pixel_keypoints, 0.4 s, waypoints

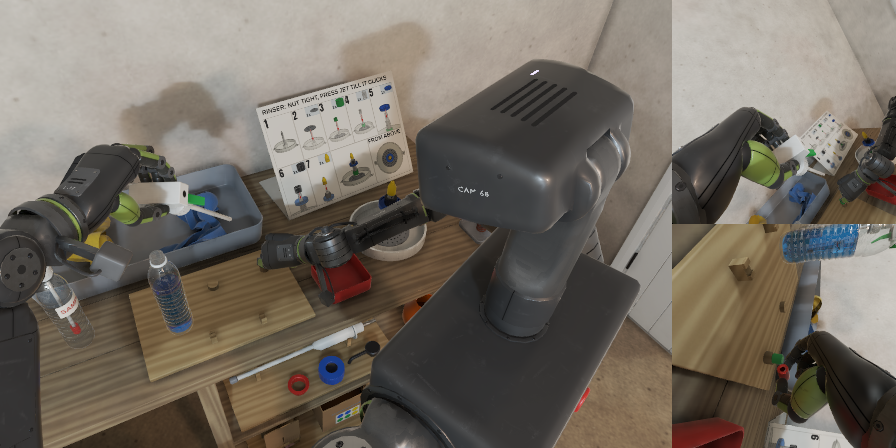R -133 79 1136, -13 4 99, -99 9 -13, 4, tips 18 33 107, 18 58 108, 7 45 64, -10 41 57, -22 41 52. L -221 -40 617, 26 13 96, -14 99 -9, 22, tips 19 -27 124, 22 -65 126, 4 -63 125, -12 -61 121, -27 -60 109. Base. Camera 1694, 1 -73 -68

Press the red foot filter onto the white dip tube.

R442549495446547496439547496t500502499i501495497m500500500r500502499l500500499 L260418497326467499330436497t500469488i499520493m500508497r500504498l500501500 B500500500
